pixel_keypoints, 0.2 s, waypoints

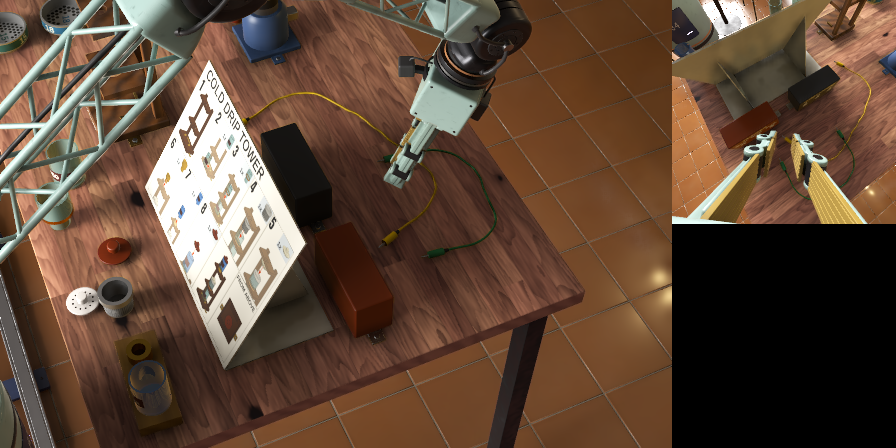R 105 -94 1793, -32 55 77, 29 -72 63, 30. Camera 1578, -1 -61 -79

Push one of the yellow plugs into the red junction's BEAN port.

R592346511562435509565402509
